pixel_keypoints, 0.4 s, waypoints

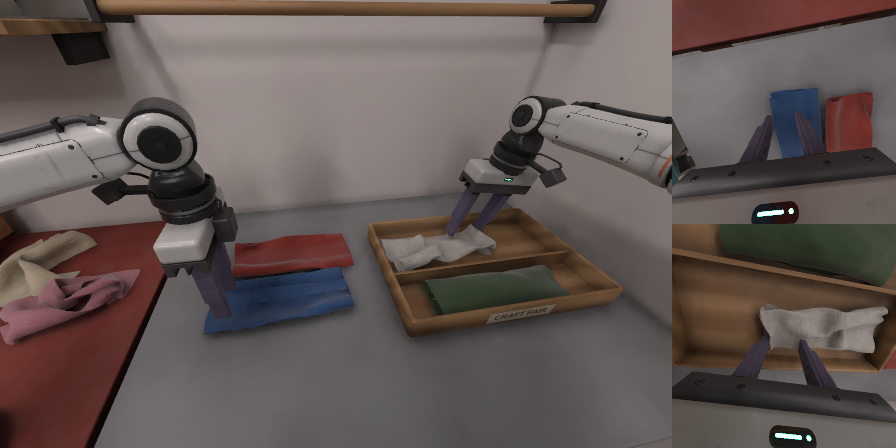R 295 12 613, -16 74 66, -98 -1 -22, 55. L -178 116 425, 0 80 60, -15 -59 79, 41. Base. Camera 410, 0 -80 -60

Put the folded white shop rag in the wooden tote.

R656442505639507502617506507 B500500500
